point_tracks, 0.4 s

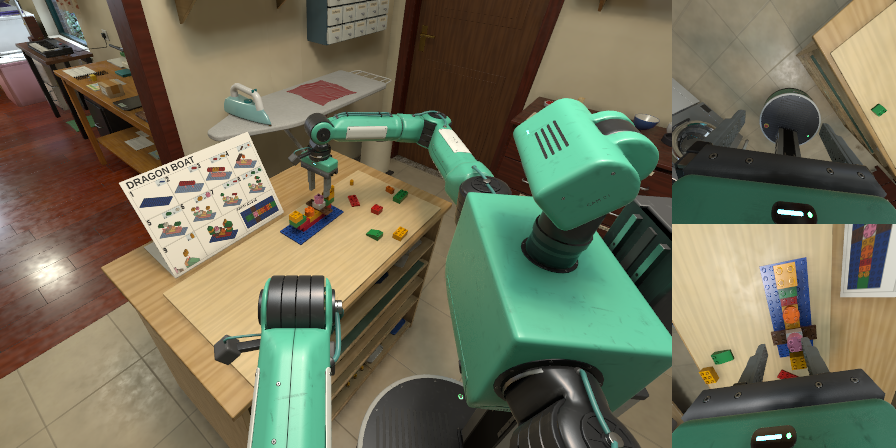R -54 -110 1124, -3 76 64, -78 -42 46, 50. L -48 253 533, -2 76 65, 0 -65 76, 110. Base. Camera 792, 3 -76 -65
0: (318.2, 155.6, 1.046)
1: (326.7, 192.9, 1.107)
2: (310.0, 184.7, 1.140)
10: (300.1, 347.3, 0.455)
11: (305.8, 350.0, 0.583)
12: (300.2, 437.0, 0.483)
base: (0.000, 0.000, 0.000)

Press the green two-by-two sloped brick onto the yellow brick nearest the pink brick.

0: (318.8, 179.8, 0.983)
1: (328.2, 217.7, 1.046)
2: (309.9, 208.8, 1.076)
10: (299.8, 347.8, 0.455)
11: (305.6, 350.2, 0.582)
12: (299.9, 437.3, 0.483)
